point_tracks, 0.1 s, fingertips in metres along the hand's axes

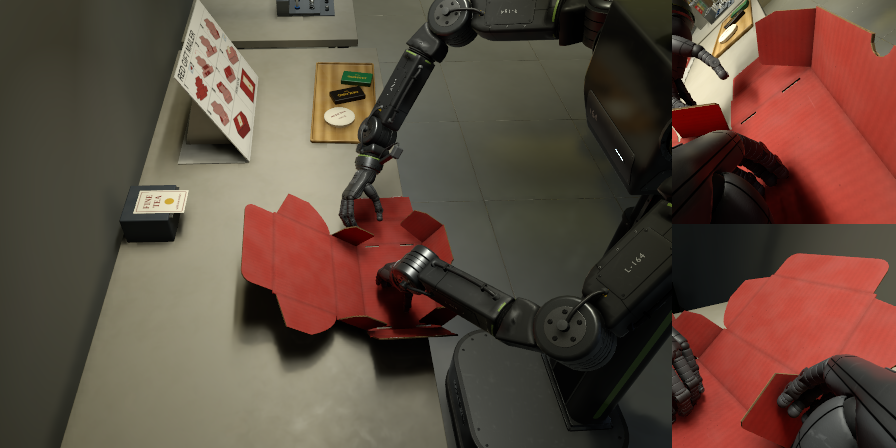R 70 -5 1288, 31 93 17, -87 36 -35, 50, tips 13 8 104, 17 71 105, 4 71 105, -10 71 102, -23 73 92. L 136 151 1210, 1 75 66, 27 63 -73, 62, tips 13 -3 104, 18 -76 105, 3 -79 105, -10 -76 102, -24 -77 91. Base. Camera 991, 1 -70 -72
0: (349.7, 170.1, 1.268)
1: (379.2, 215.1, 1.300)
2: (353.0, 226.1, 1.276)
3 thumb: (0.013, 0.008, 0.104)
4 index: (0.017, 0.071, 0.105)
5 middle: (0.004, 0.071, 0.105)
6 ring: (-0.010, 0.071, 0.102)
7 little: (-0.023, 0.073, 0.092)
10: (402.9, 253.5, 1.131)
11: (405.9, 308.5, 1.180)
12: (392.4, 280.4, 1.240)
13 thumb: (0.013, -0.003, 0.104)
14 index: (0.018, -0.076, 0.105)
15 middle: (0.003, -0.079, 0.105)
16 ring: (-0.010, -0.076, 0.102)
17 little: (-0.024, -0.077, 0.091)
base: (0.000, 0.000, 0.000)

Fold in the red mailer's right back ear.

0: (356.1, 149.9, 1.298)
1: (384.4, 195.1, 1.327)
2: (358.2, 204.8, 1.304)
3 thumb: (0.014, 0.008, 0.104)
5 middle: (0.003, 0.071, 0.106)
7 little: (-0.023, 0.074, 0.092)
10: (401.9, 256.0, 1.141)
11: (406.5, 311.8, 1.185)
12: (392.6, 284.0, 1.248)
15 middle: (0.001, -0.084, 0.107)
